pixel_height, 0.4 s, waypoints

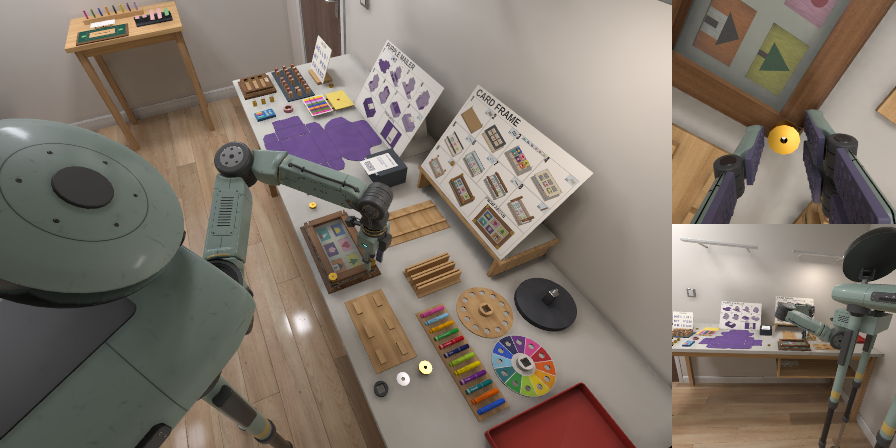R 67 859 568, 0 100 0, 60 0 80, 32. Base. Camera 920, -3 77 63, 100 4 0

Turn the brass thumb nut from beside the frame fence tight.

R371259061500391500500 B500500500
